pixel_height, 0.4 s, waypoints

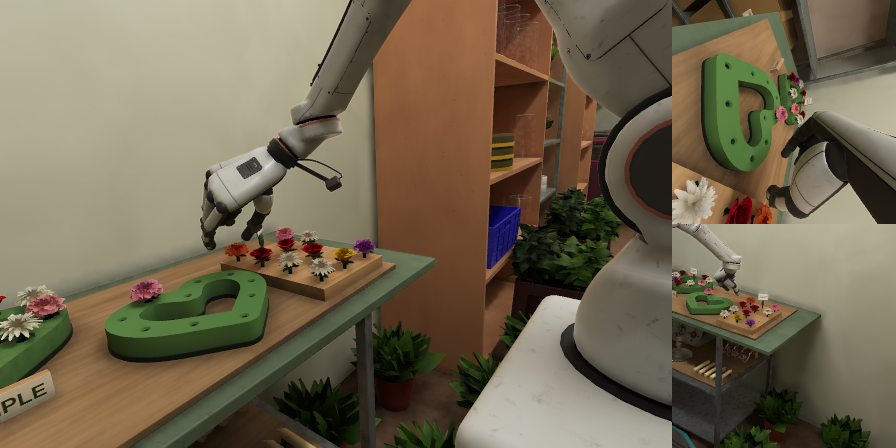R -227 192 724, -41 80 45, -74 0 -67, 35, tips 21 28 176, 22 105 178, 9 62 105, -14 57 94, -30 55 85. Base. Camera 318, -1 24 97, 100 6 0

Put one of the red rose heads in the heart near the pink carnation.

R259234113501507500501t500500500i500499500m500500499r500500500l500500500 B500500500
